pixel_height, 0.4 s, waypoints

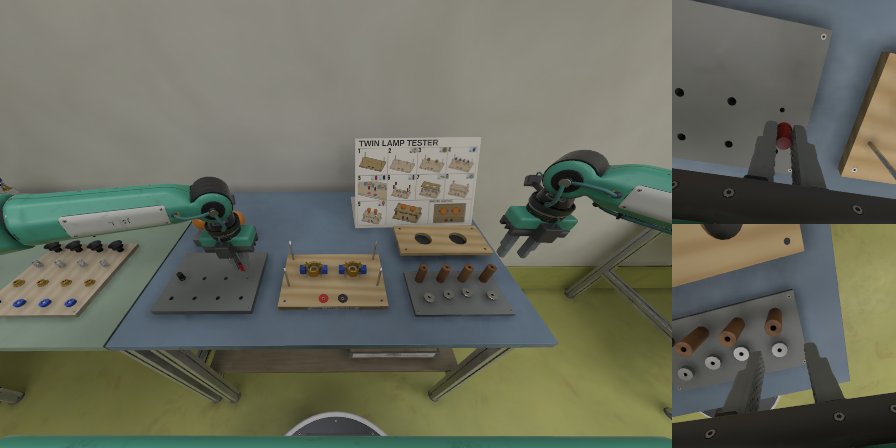R 423 410 352, 0 100 -1, 100 0 -6, 38. L -246 470 361, 0 100 0, 100 0 1, 14. Base. Head 0 42. Camera 552, 0 67 74, 100 0 0

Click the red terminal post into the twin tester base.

R512251141 L259254142500500500486 B500500500 E499500
